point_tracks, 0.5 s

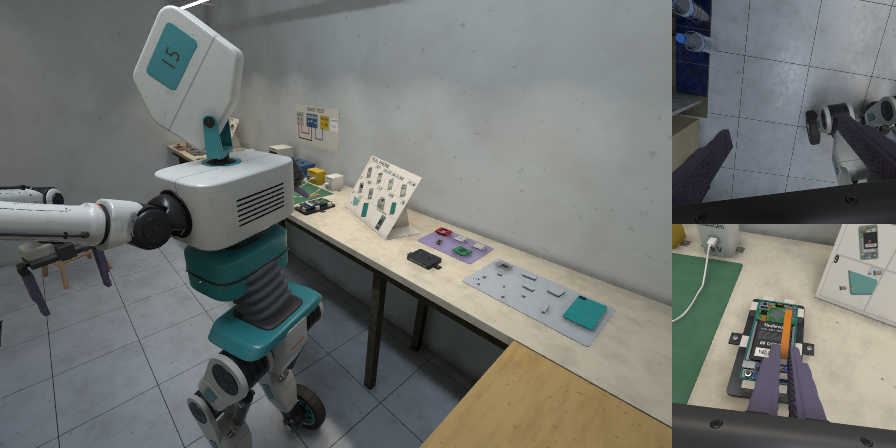R -152 -145 1611, 55 38 74, 66 34 -67, 9. L -664 183 830, -3 91 42, 52 -35 78, 128. Base. Camera 1446, 2 -91 -42
0: (288.6, 182.6, 1.522)
1: (302.7, 193.1, 1.620)
2: (306.2, 194.7, 1.601)
10: (61.1, 253.6, 0.780)
11: (107.5, 280.0, 0.888)
12: (41.2, 310.1, 0.773)
base: (0.000, 0.000, 0.000)

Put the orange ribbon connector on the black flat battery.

0: (291.9, 189.9, 1.547)
1: (305.8, 199.8, 1.645)
2: (309.2, 201.4, 1.626)
10: (61.0, 253.4, 0.780)
11: (107.4, 279.9, 0.888)
12: (41.2, 309.9, 0.773)
